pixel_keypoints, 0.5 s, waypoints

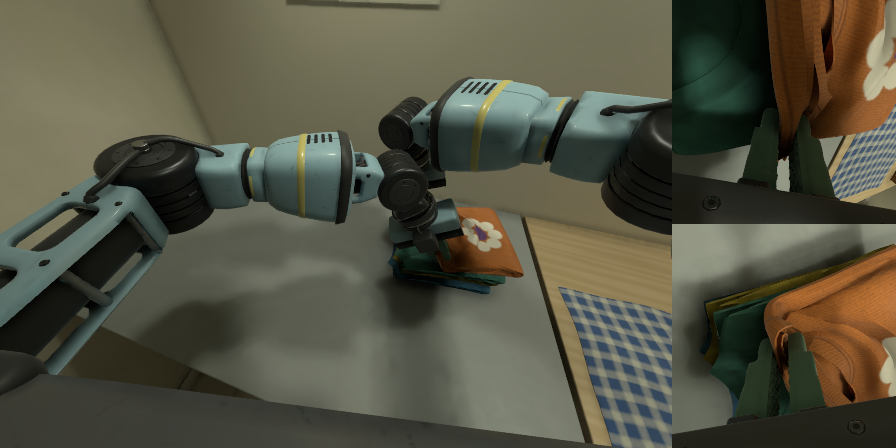R 201 -33 527, 38 69 62, 90 -13 -41, 8. L 208 61 447, 57 60 56, 80 -27 -53, 9. Base. Head 6 49. Camera 1262, 0 -66 -75

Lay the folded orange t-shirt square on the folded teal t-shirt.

R573415507578480504587478510 L577489509605543512593546505 B500500500
